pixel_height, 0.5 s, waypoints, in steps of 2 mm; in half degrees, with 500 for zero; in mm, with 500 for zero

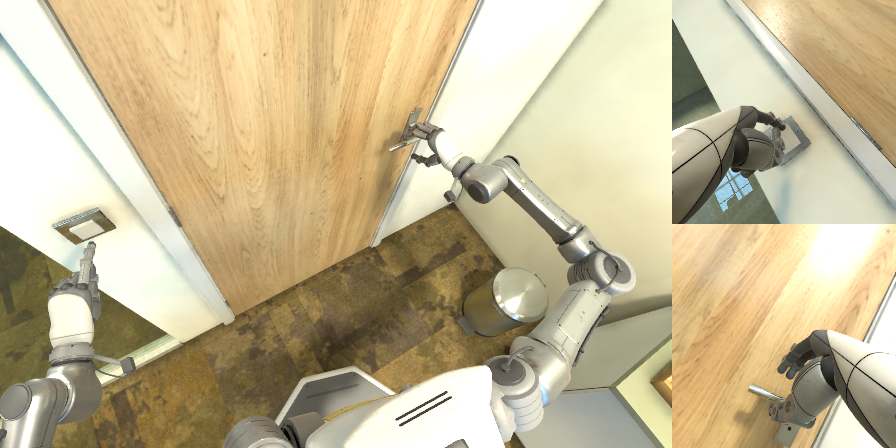R 297 831 676, -50 70 52, -39 -71 59, 43, tips 14 21 134, 25 80 135, 6 81 135, -11 81 131. L -417 780 252, -20 58 79, 11 82 -57, 0, tips 27 -86 102, 31 -119 131, 5 -44 71, -11 -41 63. Camera 1886, 9 89 45, 100 -10 0

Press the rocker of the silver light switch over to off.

R411146528499500501499t500500500i500500500m500500500r500499500 L085259554500500500500t500500501i500499499m500501499r500501501
